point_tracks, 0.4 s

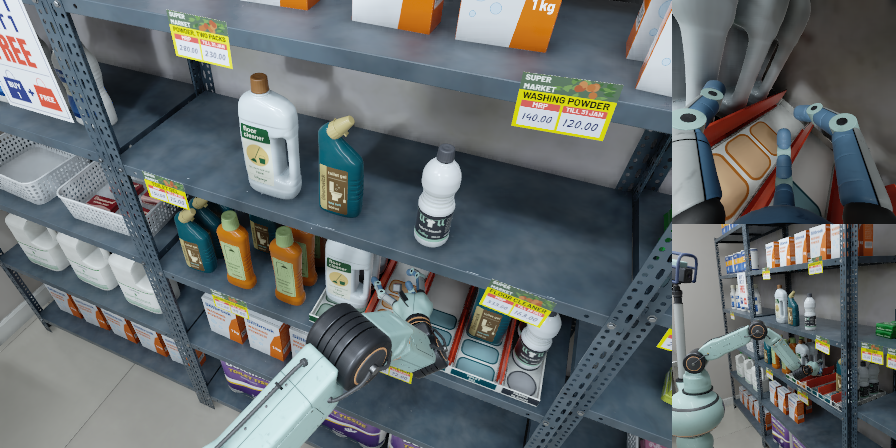R 177 143 1237, -6 -55 83, 100 -4 4, 64, tips 0 -78 147, 19 11 147, -18 10 146. Base. Camera 1071, 0 -72 -69
0: (413.3, 312.1, 1.137)
1: (388.0, 279.7, 1.236)
2: (420.6, 278.4, 1.239)
3: (0.000, -0.078, 0.147)
4: (0.019, 0.011, 0.147)
5: (-0.018, 0.010, 0.146)
base: (0.000, 0.000, 0.000)

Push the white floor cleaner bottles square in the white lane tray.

0: (411.1, 311.4, 1.139)
1: (384.8, 279.2, 1.237)
2: (419.8, 277.7, 1.241)
3: (0.000, -0.088, 0.143)
